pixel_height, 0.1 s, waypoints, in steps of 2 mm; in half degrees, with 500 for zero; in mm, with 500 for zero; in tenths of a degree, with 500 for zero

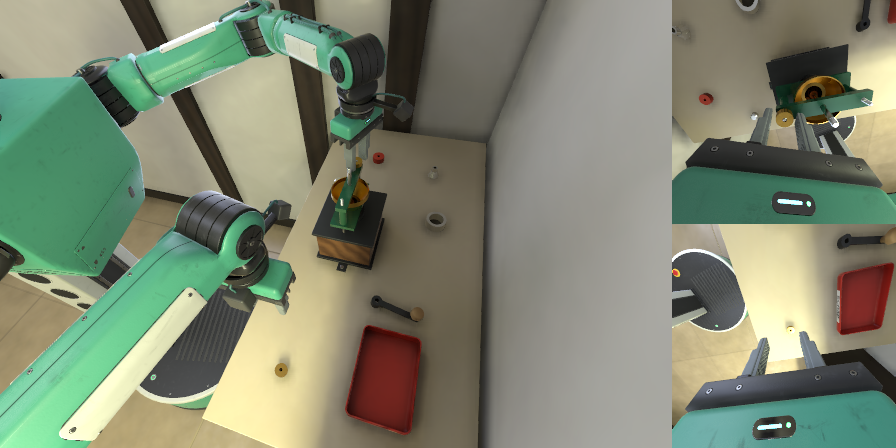R -144 472 199, 0 100 0, 95 0 -30, 45. L 17 450 514, -1 100 0, -63 -1 -78, 34. Base. Camera 1474, -5 80 60, 100 6 0

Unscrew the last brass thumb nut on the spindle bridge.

R267301501500500500500 L356158512500475500466 B501500500
